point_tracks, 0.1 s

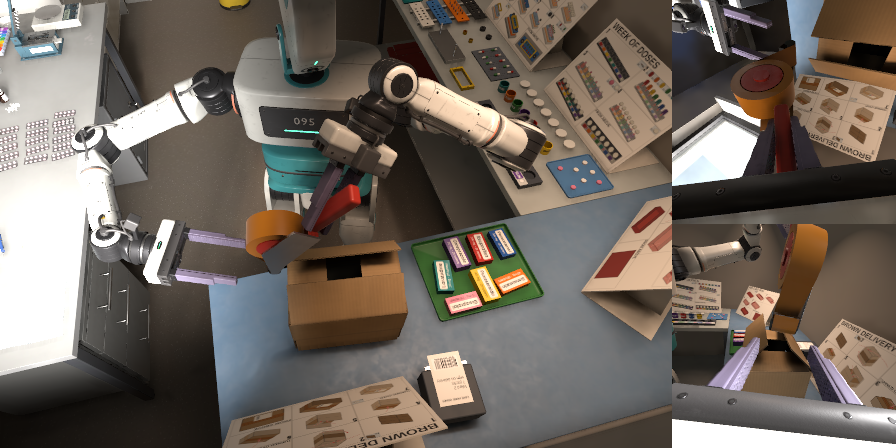R -208 78 881, 99 15 6, -9 84 -54, 76. L -32 0 719, -46 83 31, 78 21 59, 22. Base. Camera 1086, -1 -54 -84
0: (176.6, 252.1, 0.875)
1: (239.7, 240.5, 0.907)
2: (229.6, 281.3, 0.856)
10: (349.0, 160.7, 0.682)
11: (325.6, 225.5, 0.732)
12: (305.8, 220.3, 0.707)
base: (0.000, 0.000, 0.000)

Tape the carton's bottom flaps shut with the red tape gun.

0: (176.5, 251.9, 0.875)
1: (239.6, 240.3, 0.907)
2: (229.5, 281.0, 0.856)
10: (316.9, 147.1, 0.663)
11: (290.0, 213.5, 0.704)
12: (279.2, 209.9, 0.695)
